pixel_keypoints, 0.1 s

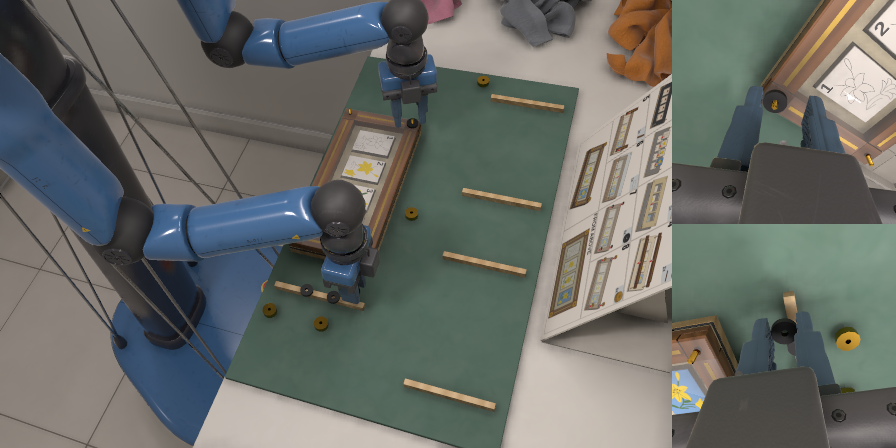R 28 104 1169, 11 57 82, -33 80 -51, 21. L 136 -200 1335, 12 57 81, -99 15 4, 35. Base. Camera 1074, -11 -57 -82

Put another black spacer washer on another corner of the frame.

R515496493523552490519567498 L558283480547363478575347485 B500500500
